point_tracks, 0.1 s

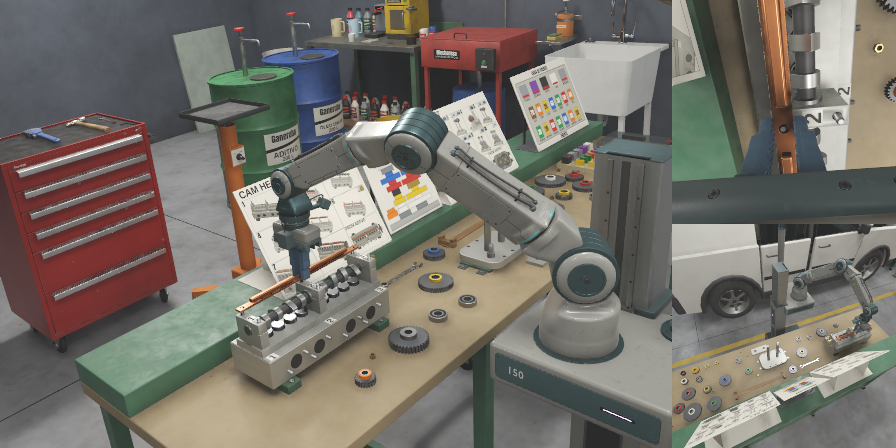R -80 111 1571, 8 92 38, 72 21 -66, 18. Base. Camera 906, -9 -91 -40
0: (294.6, 223.5, 1.525)
1: (294.5, 269.4, 1.583)
2: (305.8, 273.6, 1.558)
base: (0.000, 0.000, 0.000)

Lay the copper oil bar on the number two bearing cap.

0: (295.0, 227.9, 1.529)
1: (297.4, 274.5, 1.582)
2: (303.5, 276.8, 1.568)
